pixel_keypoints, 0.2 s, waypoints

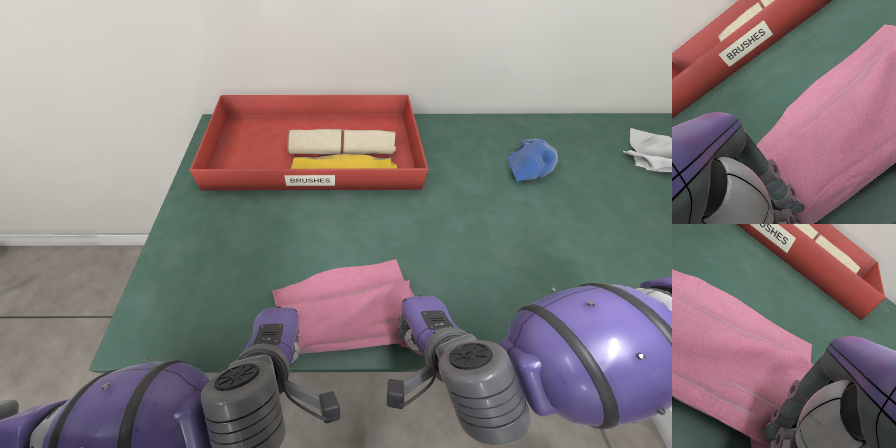R 125 194 509, 0 59 81, -4 -81 59, 0, tips 13 44 124, 22 50 125, 6 53 126, -13 47 122. L -78 208 499, 0 59 81, 5 81 -58, 0, tips 14 -40 124, 22 -49 125, 5 -51 124, -13 -47 122. Base. Head 0 54. Camera 549, 0 -59 -81

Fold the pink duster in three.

R587630506572674505569656505t507537478i497479489m499487493r500501500 L443648509t507462479i496523488m500510495r500500500 B500500500 E499500
